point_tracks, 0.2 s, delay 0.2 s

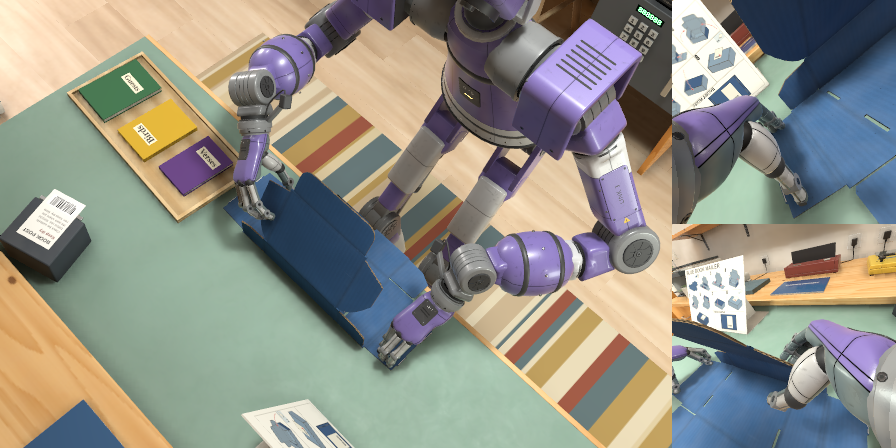R -110 -42 1519, 52 73 44, -60 68 -41, 52, tips 15 14 124, 21 80 125, 4 80 125, -13 80 122. L 131 218 1523, -10 51 85, 79 -48 38, 94, tips 14 10 123, 21 -98 127, 5 -100 124, -13 -103 122. Base. Camera 2167, 7 -49 -87
0: (242.2, 153.3, 1.466)
1: (289.6, 188.7, 1.533)
2: (266.2, 213.6, 1.504)
3: (0.015, 0.014, 0.124)
4: (0.021, 0.080, 0.125)
5: (0.004, 0.080, 0.125)
6: (-0.013, 0.080, 0.122)
10: (414.0, 309.8, 1.420)
11: (424.5, 320.2, 1.544)
12: (379.8, 351.5, 1.501)
13: (0.014, 0.010, 0.123)
14: (0.021, -0.098, 0.127)
15: (0.005, -0.100, 0.124)
16: (-0.013, -0.103, 0.122)
base: (0.000, 0.000, 0.000)

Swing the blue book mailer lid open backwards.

0: (248.8, 151.7, 1.473)
1: (288.4, 186.3, 1.557)
2: (272.9, 211.0, 1.514)
3: (0.015, 0.013, 0.124)
5: (0.004, 0.079, 0.124)
10: (413.2, 312.6, 1.432)
11: (421.9, 323.6, 1.553)
12: (383.2, 351.2, 1.517)
13: (0.015, 0.006, 0.125)
14: (0.021, -0.100, 0.126)
15: (0.004, -0.101, 0.125)
